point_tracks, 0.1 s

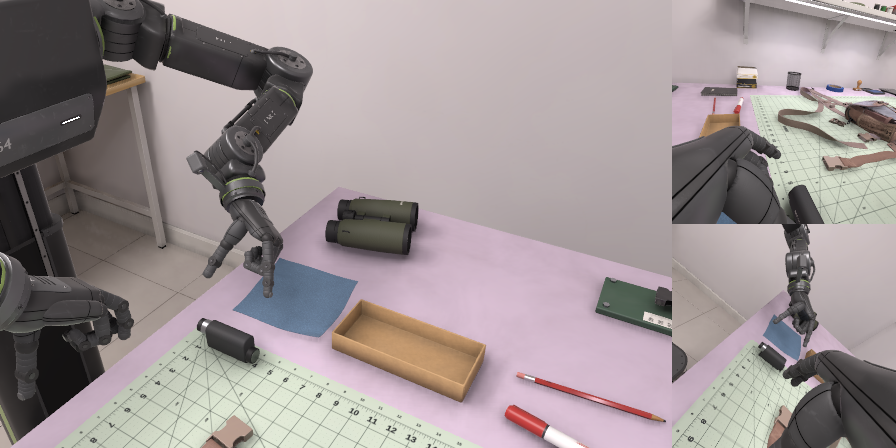R -254 129 553, 0 85 52, 57 -43 70, 81, tips 13 -11 103, 20 89 104, 5 90 105, -9 33 56, -18 33 50. L -131 77 764, -33 92 -20, -88 -22 43, 60, tips 13 11 103, 13 -88 104, 5 -36 61, -9 -34 52, -18 -33 47. Base. Camera 560, 0 -85 -52
0: (40.3, 253.8, 0.490)
1: (24.9, 388.1, 0.517)
2: (117.6, 326.5, 0.588)
3: (0.013, -0.011, 0.103)
4: (0.020, 0.089, 0.104)
5: (0.005, 0.090, 0.105)
6: (-0.009, 0.033, 0.056)
7: (-0.018, 0.033, 0.050)
10: (268.9, 198.5, 0.788)
11: (214.1, 272.4, 0.781)
12: (262.3, 288.0, 0.747)
13: (0.013, 0.011, 0.103)
14: (0.013, -0.088, 0.104)
15: (0.005, -0.036, 0.061)
16: (-0.009, -0.034, 0.052)
17: (-0.018, -0.033, 0.047)
base: (0.000, 0.000, 0.000)

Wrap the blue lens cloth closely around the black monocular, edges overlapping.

0: (40.2, 253.6, 0.490)
1: (24.8, 388.0, 0.517)
2: (117.5, 326.5, 0.587)
3: (0.013, -0.010, 0.103)
7: (-0.017, 0.033, 0.051)
10: (268.9, 195.8, 0.786)
11: (214.7, 270.3, 0.780)
12: (263.2, 285.8, 0.746)
13: (0.014, 0.012, 0.103)
14: (0.013, -0.089, 0.104)
16: (-0.009, -0.034, 0.053)
17: (-0.018, -0.033, 0.048)
